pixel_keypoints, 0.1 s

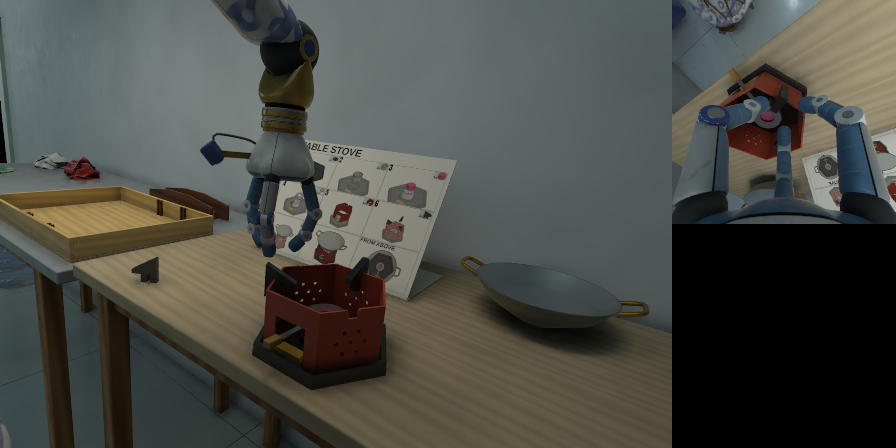R -84 24 550, -10 98 20, 12 -18 98, 39, tips 0 -28 147, 23 14 147, -23 14 147. Base. Camera 312, 10 -96 -24

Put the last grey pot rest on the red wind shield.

R419378455409522474427502481t500499500i501501500m499501500 B500500500
